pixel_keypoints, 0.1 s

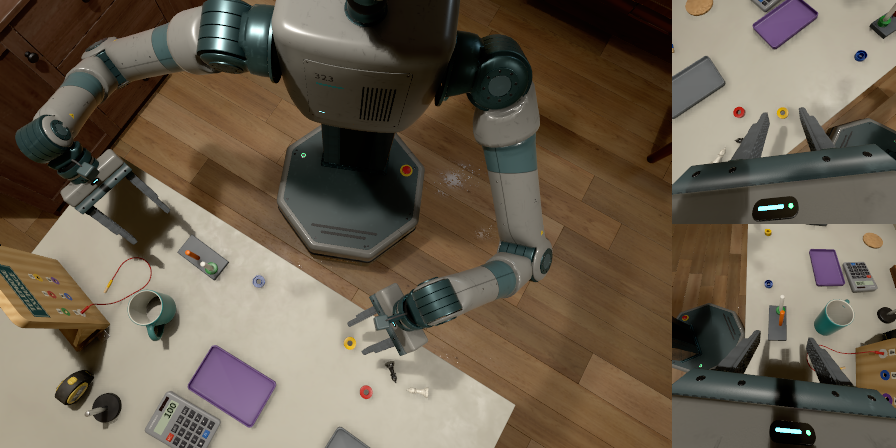R -418 -3 997, 43 59 68, -68 71 -18, 86. L 56 247 995, -47 43 77, -46 -86 20, 56. Base. Camera 1120, 0 -23 -97

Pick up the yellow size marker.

R293472552347485558317538558 L545651538510650537526693537 B500500500
